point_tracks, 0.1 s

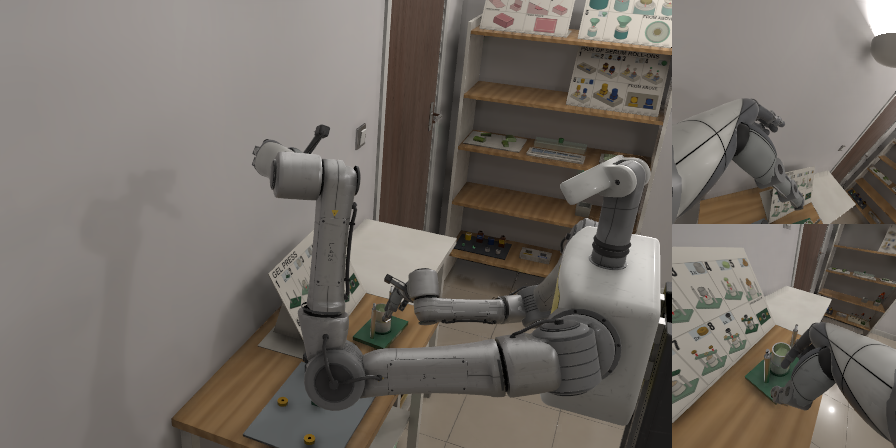R 148 257 1993, -46 75 48, 22 -43 88, 19, tips 15 26 134, 17 76 135, 7 47 79, -11 43 70. L -75 -122 1342, 38 6 92, 85 38 -37, 104, tips 9 10 133, 25 -112 135, 7 -113 135, -11 -113 131. Base. Camera 1252, 3 -90 -44
0: (406.6, 282.2, 1.935)
1: (384.6, 314.9, 1.976)
2: (386.7, 307.7, 2.010)
3: (0.015, 0.026, 0.134)
4: (0.017, 0.076, 0.135)
5: (0.007, 0.047, 0.079)
6: (-0.011, 0.043, 0.070)
10: (268.2, 151.2, 1.231)
11: (323.3, 171.8, 1.319)
12: (271.2, 149.9, 1.365)
13: (0.009, 0.010, 0.133)
14: (0.025, -0.112, 0.135)
15: (0.007, -0.113, 0.135)
16: (-0.011, -0.113, 0.131)
base: (0.000, 0.000, 0.000)

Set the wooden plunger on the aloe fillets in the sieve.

0: (407.4, 299.9, 1.894)
1: (381.6, 330.5, 1.935)
2: (384.0, 323.0, 1.969)
3: (0.015, 0.025, 0.134)
4: (0.017, 0.077, 0.135)
5: (0.007, 0.047, 0.080)
6: (-0.011, 0.043, 0.071)
10: (268.0, 151.4, 1.230)
11: (323.2, 171.9, 1.318)
12: (271.1, 150.1, 1.364)
